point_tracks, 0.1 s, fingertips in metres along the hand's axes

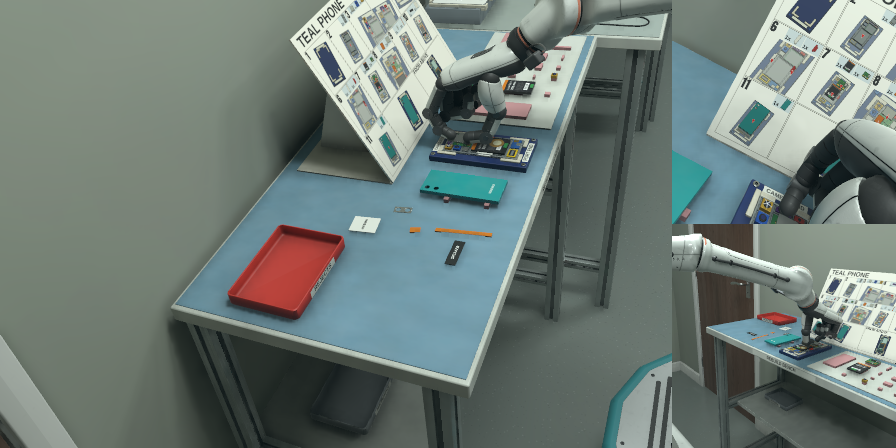R 224 -149 1245, -3 84 54, -89 -27 36, 3, tips 25 50 154, 26 84 157, 9 64 89, -15 61 80, -31 60 73. Base. Camera 710, -15 -77 -63
0: (467.5, 77.9, 1.179)
1: (464.6, 142.3, 1.241)
2: (452.4, 139.4, 1.249)
3 thumb: (0.025, 0.050, 0.154)
4 index: (0.026, 0.084, 0.157)
5 middle: (0.009, 0.064, 0.089)
6 ring: (-0.015, 0.061, 0.080)
7 little: (-0.031, 0.060, 0.073)
base: (0.000, 0.000, 0.000)

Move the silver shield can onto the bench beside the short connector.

0: (467.7, 77.3, 1.178)
1: (463.8, 141.6, 1.240)
2: (453.3, 139.1, 1.247)
3 thumb: (0.025, 0.058, 0.150)
4 index: (0.027, 0.074, 0.152)
6 ring: (-0.015, 0.061, 0.079)
7 little: (-0.031, 0.059, 0.073)
